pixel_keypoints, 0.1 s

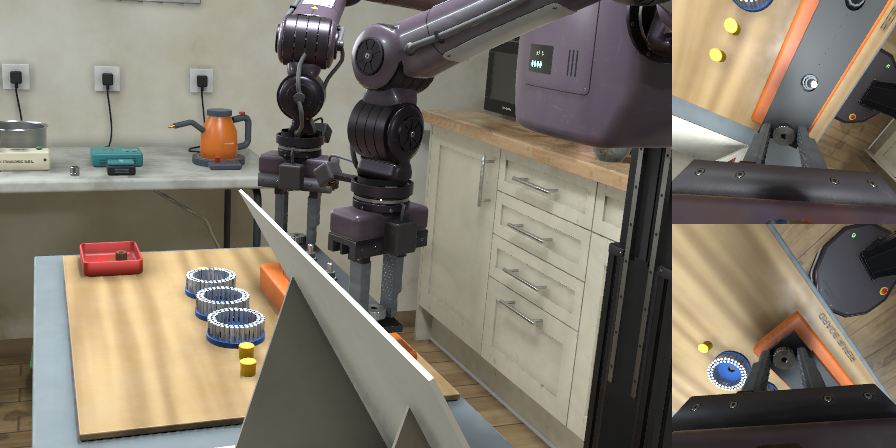R -59 16 1279, -5 97 25, 96 11 -25, 35. L 44 98 987, -5 97 25, 77 -12 63, 35. Base. Camera 435, 5 -97 -25

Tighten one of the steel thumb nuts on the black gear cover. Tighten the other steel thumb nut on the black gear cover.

R463397500442515490478514510 L542473500545614508528635493 B500500500
